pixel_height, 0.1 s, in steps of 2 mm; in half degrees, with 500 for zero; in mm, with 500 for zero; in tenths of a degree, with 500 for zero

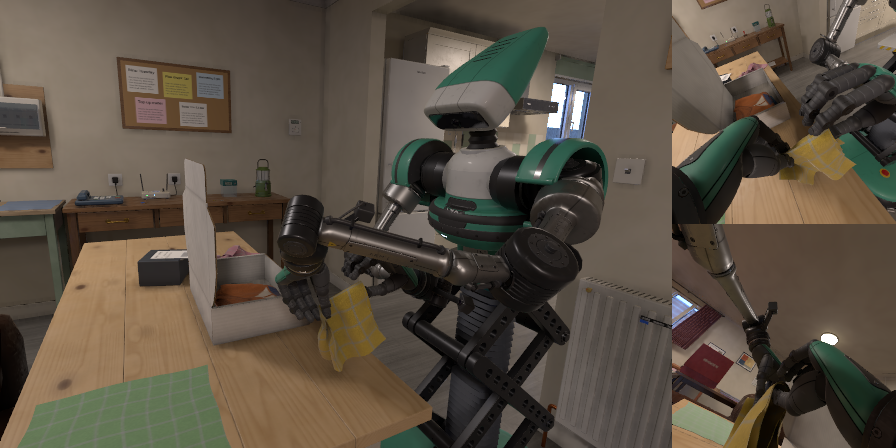R 44 237 622, -85 25 -46, -22 -97 -12, 19, tips 15 30 124, 21 64 125, 4 64 125, -13 64 122, -28 66 109. L -12 279 598, 31 94 16, 42 1 -91, 0, tips 17 -43 125, 21 -56 127, 2 -49 127, -12 -46 122, -27 -49 109. Base. Camera 1205, 1 21 98, 100 -3 0

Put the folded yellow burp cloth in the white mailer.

R358280485500500500501t500500500i500501499m500500500r500500500l500500500 L323308463t504459478i498528488m504513493r500500500l500500500 B500500500
